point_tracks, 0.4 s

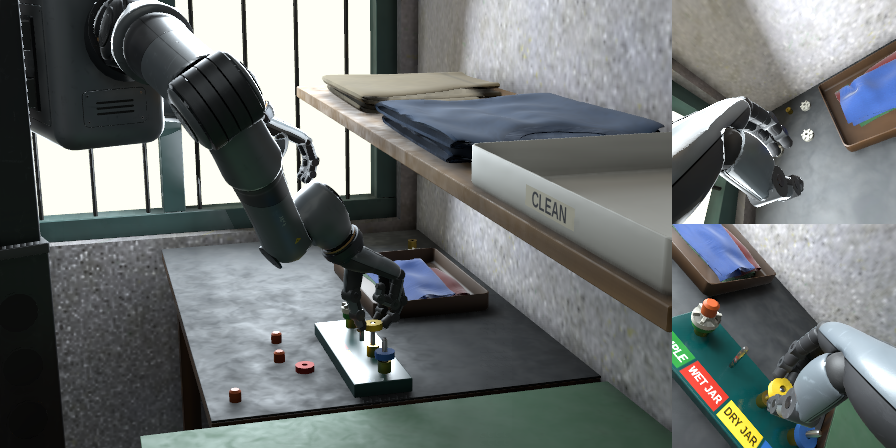R 58 148 1600, 3 97 26, 86 -15 48, 19, tips 16 26 124, 25 60 124, 6 62 124, -14 43 56. L -83 -93 2091, 6 96 27, -89 17 -41, 35, tips 17 -21 124, 26 -72 125, 6 -73 124, -15 -73 121. Base. Camera 633, -1 -97 -26
0: (370.7, 244.2, 1.569)
1: (361.4, 320.5, 1.591)
2: (382.6, 315.6, 1.609)
3: (0.016, 0.026, 0.124)
4: (0.025, 0.060, 0.124)
5: (0.006, 0.062, 0.124)
6: (-0.014, 0.043, 0.056)
10: (290.1, 119.2, 2.059)
11: (281.6, 179.5, 2.079)
12: (306.4, 175.4, 2.102)
13: (0.017, -0.021, 0.124)
14: (0.026, -0.072, 0.125)
15: (0.006, -0.073, 0.124)
16: (-0.015, -0.073, 0.121)
base: (0.000, 0.000, 0.000)

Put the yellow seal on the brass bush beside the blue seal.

0: (370.7, 251.0, 1.569)
1: (365.2, 326.2, 1.595)
2: (377.9, 323.3, 1.606)
3: (0.023, 0.065, 0.107)
4: (0.023, 0.041, 0.116)
5: (0.006, 0.045, 0.116)
10: (290.9, 119.5, 2.059)
11: (282.4, 179.7, 2.080)
12: (307.0, 175.7, 2.103)
15: (0.006, -0.072, 0.124)
